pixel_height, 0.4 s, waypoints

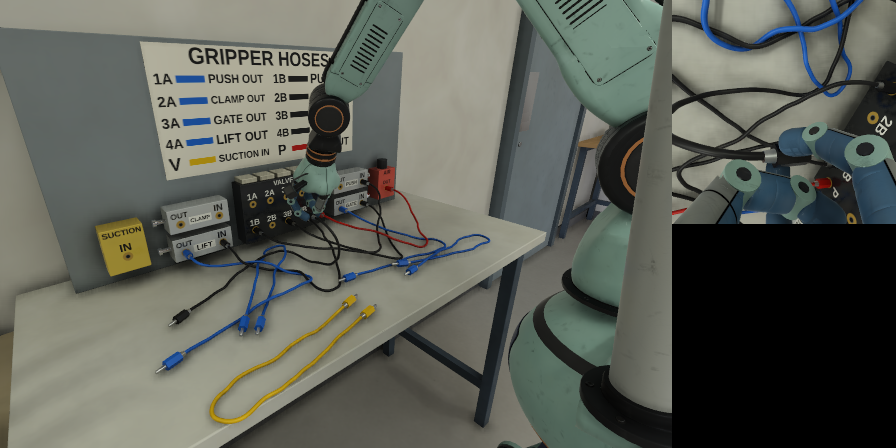R -60 277 736, -19 92 34, -44 -39 81, 20, tips 0 28 103, 10 -1 140, -14 3 144. Base. Camera 413, 0 37 93, 100 1 0

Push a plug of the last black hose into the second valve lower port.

R288225084496489497485t500500500i485500492m518497490 B500500500
